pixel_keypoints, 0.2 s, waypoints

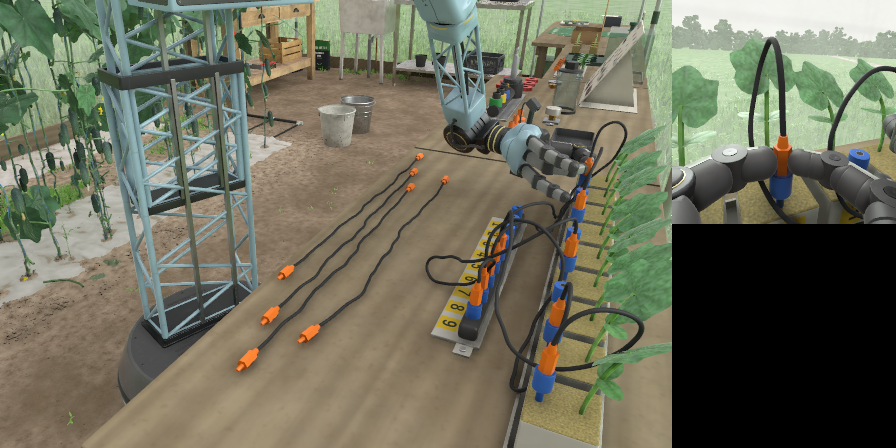R 486 -110 1042, 69 38 -62, -73 31 -61, 7, tips 0 -17 158, 30 95 177, 0 13 161, -30 95 176. Base. Camera 495, 1 -89 -45

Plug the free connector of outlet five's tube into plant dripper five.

R692387500752411501745417498t500498500i500500500m500500500r500501500 B500500500
